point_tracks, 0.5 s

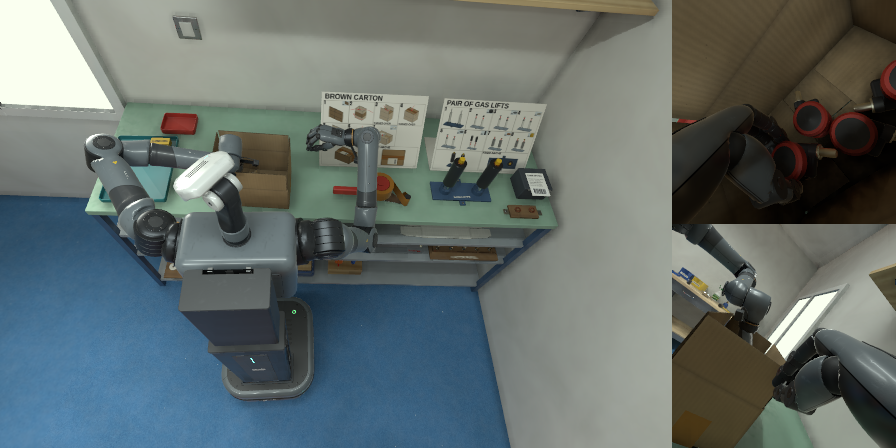R -91 -279 1329, -70 27 66, -70 -44 -56, 0, tips 17 41 123, 24 52 124, 6 50 124, -13 51 121. L -386 -166 1395, -27 76 59, 5 62 -78, 41, tips 16 -17 123, 26 -75 124, 6 -73 125, -15 -69 121. Base. Camera 2044, 8 -50 -86
0: (332.8, 132.0, 1.250)
1: (312.0, 147.9, 1.335)
2: (307.9, 144.8, 1.324)
3: (0.017, 0.041, 0.123)
4: (0.024, 0.052, 0.124)
5: (0.006, 0.050, 0.124)
6: (-0.013, 0.051, 0.121)
10: (237.5, 152.0, 1.325)
11: (232.7, 183.9, 1.371)
12: (235.4, 175.5, 1.419)
13: (0.016, -0.017, 0.123)
14: (0.026, -0.075, 0.124)
15: (0.006, -0.073, 0.125)
16: (-0.015, -0.069, 0.121)
base: (0.000, 0.000, 0.000)

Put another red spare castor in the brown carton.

0: (332.9, 132.0, 1.249)
1: (312.0, 147.9, 1.334)
2: (308.0, 144.8, 1.323)
3: (0.017, 0.043, 0.123)
4: (0.024, 0.049, 0.124)
5: (0.006, 0.049, 0.124)
10: (238.1, 155.5, 1.341)
11: (233.8, 185.8, 1.394)
12: (235.8, 179.4, 1.430)
13: (0.018, -0.031, 0.121)
14: (0.025, -0.066, 0.123)
15: (0.006, -0.067, 0.123)
